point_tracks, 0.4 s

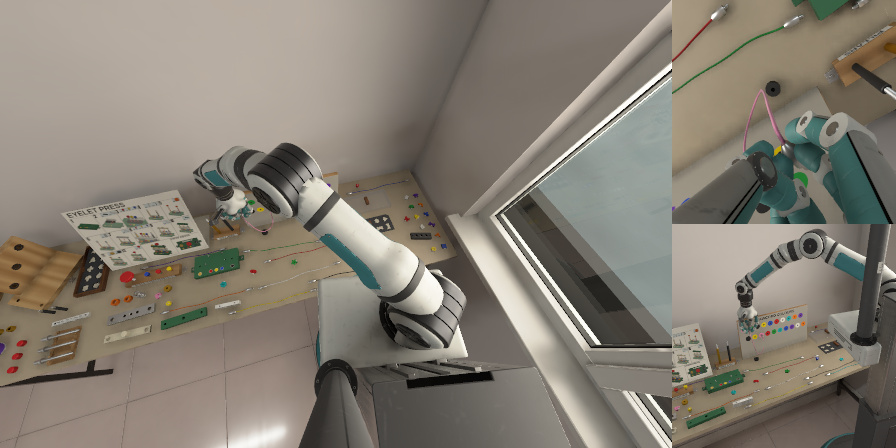R -376 -37 889, -2 43 90, -29 -87 40, 24, tips 0 28 100, 15 -5 147, 11 12 146, -10 12 146, -15 -5 147. Base. Camera 996, 0 -48 -88
0: (227.8, 197.6, 0.781)
1: (241.0, 218.3, 0.880)
2: (239.7, 208.9, 0.898)
3: (0.000, 0.028, 0.100)
4: (0.015, -0.005, 0.147)
5: (0.011, 0.012, 0.146)
6: (-0.010, 0.012, 0.146)
7: (-0.015, -0.005, 0.147)
base: (0.000, 0.000, 0.000)

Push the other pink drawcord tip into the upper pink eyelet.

0: (217.6, 183.6, 0.736)
1: (232.3, 204.2, 0.842)
2: (231.5, 197.7, 0.852)
3: (0.000, 0.028, 0.101)
4: (0.014, -0.005, 0.146)
5: (-0.001, 0.010, 0.142)
6: (0.001, 0.012, 0.142)
7: (-0.016, -0.005, 0.147)
